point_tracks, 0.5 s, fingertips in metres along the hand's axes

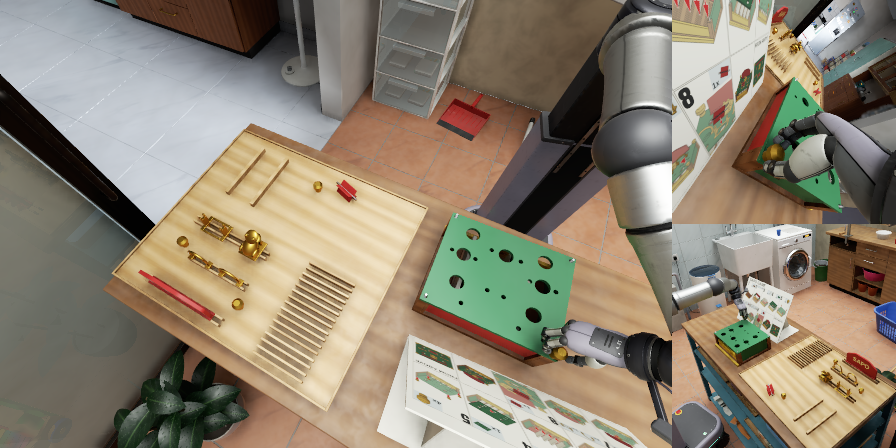R 389 224 587, 3 48 87, -79 -53 32, 23, tips 12 19 105, 20 54 105, 6 56 106, -8 36 48. Base. Camera 748, -3 -48 -88
0: (604.6, 338.6, 0.482)
1: (570.6, 359.3, 0.580)
2: (546.0, 343.3, 0.594)
3 thumb: (0.012, 0.019, 0.105)
4 index: (0.020, 0.054, 0.105)
5 middle: (0.006, 0.056, 0.106)
6 ring: (-0.008, 0.036, 0.048)
base: (0.000, 0.000, 0.000)

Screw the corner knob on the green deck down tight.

0: (604.6, 339.7, 0.481)
1: (569.1, 343.9, 0.591)
2: (547.8, 359.5, 0.581)
3 thumb: (0.011, 0.016, 0.105)
4 index: (0.020, 0.058, 0.105)
5 middle: (0.006, 0.059, 0.106)
6 ring: (-0.008, 0.035, 0.048)
